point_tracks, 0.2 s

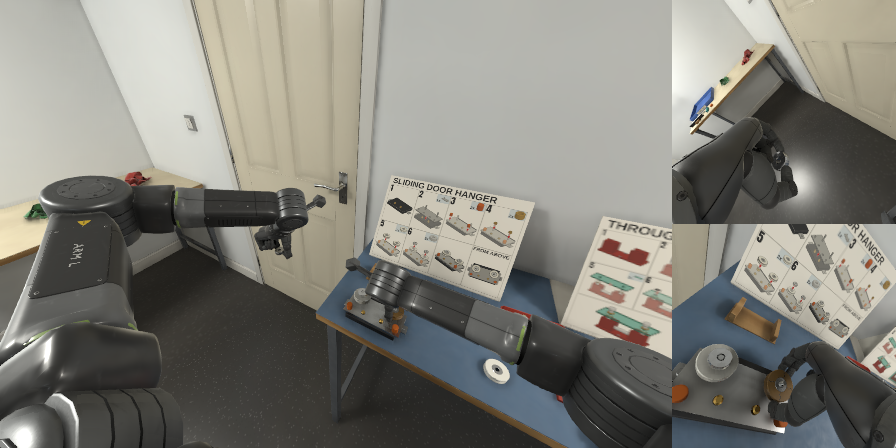R 159 229 620, 1 84 55, 68 -40 61, 44, tips 15 17 124, 24 76 126, 6 75 125, -10 40 67, -22 39 60. L -160 86 675, 1 83 55, 72 37 -58, 11, tips 17 -28 106, 18 -64 108, 7 -45 65, -10 -42 57, -22 -41 52. Base. Camera 577, -1 -84 -55
0: (401.6, 276.9, 0.555)
1: (388.3, 316.8, 0.601)
2: (400.9, 301.6, 0.640)
3: (0.015, 0.017, 0.124)
4: (0.024, 0.076, 0.126)
5: (0.006, 0.075, 0.125)
6: (-0.010, 0.040, 0.067)
7: (-0.022, 0.039, 0.060)
10: (273.3, 217.5, 0.609)
11: (282.9, 255.0, 0.666)
12: (276.6, 250.2, 0.684)
13: (0.017, -0.028, 0.106)
14: (0.018, -0.064, 0.108)
15: (0.007, -0.045, 0.065)
16: (-0.010, -0.042, 0.057)
17: (-0.022, -0.041, 0.052)
base: (0.000, 0.000, 0.000)

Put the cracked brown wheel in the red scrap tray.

0: (401.6, 276.9, 0.555)
1: (389.9, 314.9, 0.605)
2: (399.5, 303.3, 0.635)
3: (0.015, 0.018, 0.124)
5: (0.006, 0.071, 0.125)
7: (-0.021, 0.039, 0.059)
10: (273.3, 217.5, 0.609)
11: (282.6, 254.7, 0.667)
12: (277.0, 250.4, 0.683)
13: (0.017, -0.030, 0.105)
14: (0.019, -0.059, 0.106)
17: (-0.021, -0.041, 0.052)
